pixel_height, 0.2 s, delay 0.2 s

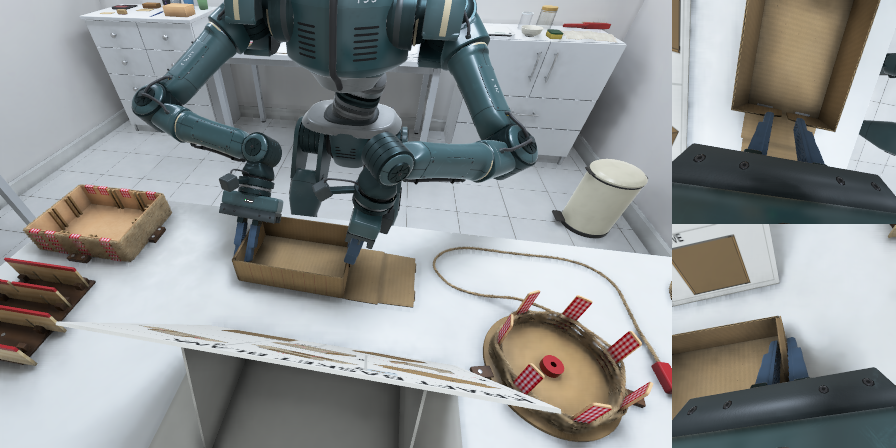R -185 486 439, -19 74 -65, -98 -8 19, 12. L 30 460 426, -22 98 3, 20 1 98, 30. Base. Camera 527, 0 68 74, 100 0 0

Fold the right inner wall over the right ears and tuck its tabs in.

R244260019502501500504 L351251060501500499502 B500500500
